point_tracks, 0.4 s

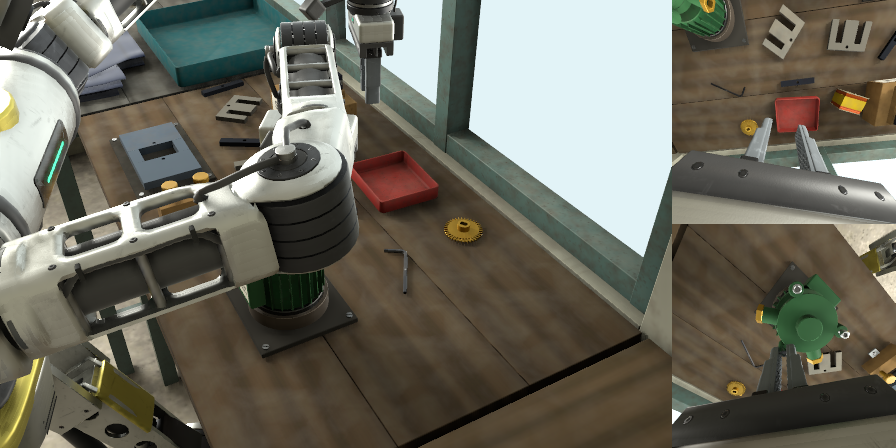R -30 -26 894, 2 79 61, -99 -8 15, 9. L 50 -200 1025, 3 80 60, -12 -60 79, 34. Base. Camera 679, -3 -80 -60
0: (307.4, 120.2, 0.821)
1: (322.9, 203.6, 0.892)
2: (301.0, 201.9, 0.896)
10: (369.1, 7.5, 0.953)
11: (366.1, 79.7, 1.047)
12: (372.0, 95.8, 1.004)
base: (0.000, 0.000, 0.000)

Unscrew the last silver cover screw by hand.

0: (307.1, 119.1, 0.821)
1: (325.5, 205.6, 0.886)
2: (299.3, 198.0, 0.902)
10: (369.1, 7.5, 0.953)
11: (366.1, 79.7, 1.046)
12: (372.0, 95.8, 1.004)
